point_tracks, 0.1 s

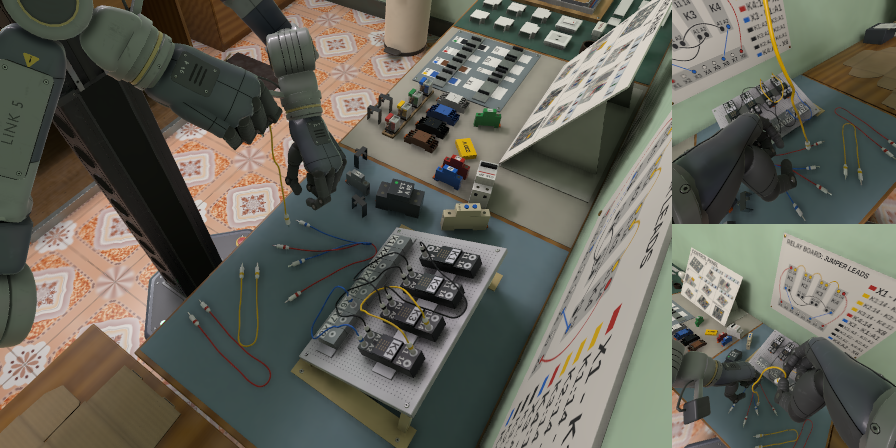R -102 -123 563, 17 28 94, 94 25 -25, 0, tips 18 39 107, 20 50 108, 6 45 63, -10 43 56, -22 42 51. L -55 -39 766, -22 77 60, -63 -58 51, 9, tips 18 -30 106, 17 -64 108, 6 -43 74, -10 -41 66, -21 -39 60. Base. Camera 734, -5 -59 -80
0: (211.3, 64.6, 0.449)
1: (245.7, 122.3, 0.565)
2: (260.0, 125.5, 0.560)
3: (0.018, 0.039, 0.107)
4: (0.020, 0.050, 0.108)
5: (0.006, 0.045, 0.063)
6: (-0.010, 0.043, 0.056)
7: (-0.022, 0.042, 0.051)
10: (316.5, 137.2, 0.694)
11: (297.6, 195.2, 0.774)
12: (307.9, 204.7, 0.759)
13: (0.018, -0.030, 0.106)
14: (0.017, -0.064, 0.108)
15: (0.006, -0.043, 0.074)
16: (-0.010, -0.041, 0.066)
17: (-0.021, -0.039, 0.060)
base: (0.000, 0.000, 0.000)

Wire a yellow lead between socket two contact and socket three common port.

0: (211.4, 64.4, 0.449)
1: (245.7, 122.1, 0.565)
2: (260.0, 125.3, 0.560)
3: (0.019, 0.049, 0.101)
4: (0.021, 0.041, 0.101)
5: (0.006, 0.045, 0.062)
6: (-0.010, 0.043, 0.055)
7: (-0.021, 0.041, 0.051)
10: (306.2, 143.9, 0.684)
11: (287.8, 202.7, 0.762)
12: (298.1, 212.5, 0.746)
13: (0.018, -0.030, 0.107)
